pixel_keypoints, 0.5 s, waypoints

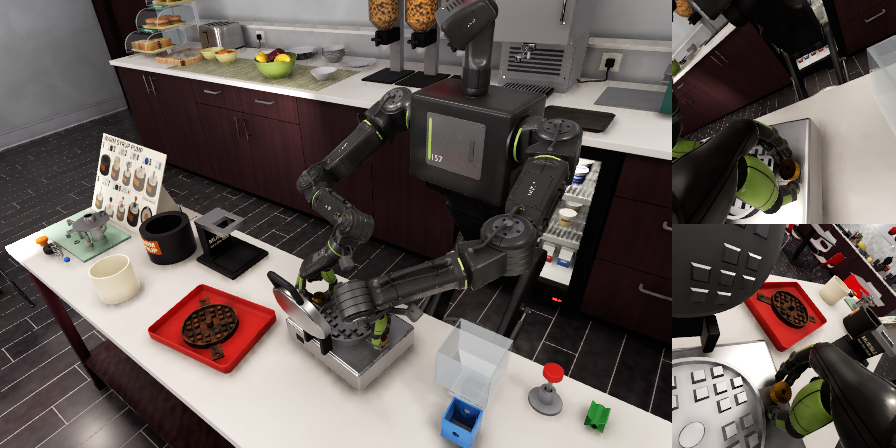R -41 179 1101, 9 84 54, -99 4 11, 32, tips 14 23 124, 24 71 126, 6 71 125, -10 40 62, -22 39 56. L 97 246 967, 9 84 54, -29 54 -79, 30, tips 14 -24 124, 24 -69 125, 6 -70 125, -10 -40 59, -22 -40 53. Base. Camera 1626, -8 -83 -54

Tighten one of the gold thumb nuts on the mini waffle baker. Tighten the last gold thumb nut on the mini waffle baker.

R477548500490600511474610489t500500500i500497500m500498500r500500504l500500503 L542605501549680498538654504t500500500i500500500m501502500r500500507l501501506 B500500500
